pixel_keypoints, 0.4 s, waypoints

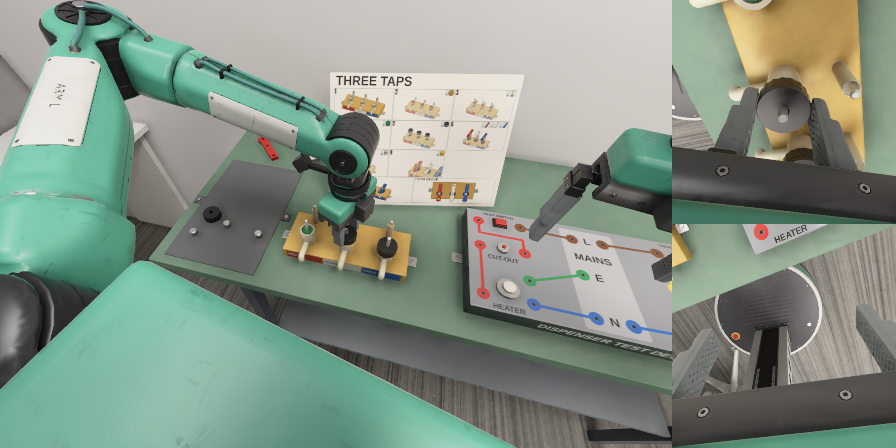R 286 25 304, 0 61 79, 90 34 -26, 110. L 21 16 568, 0 62 79, 62 -62 49, 40. Base. Head 25 52. Camera 544, 0 -61 -79

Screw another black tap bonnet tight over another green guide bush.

R870402500 L512450506516501501501525509 B500500500
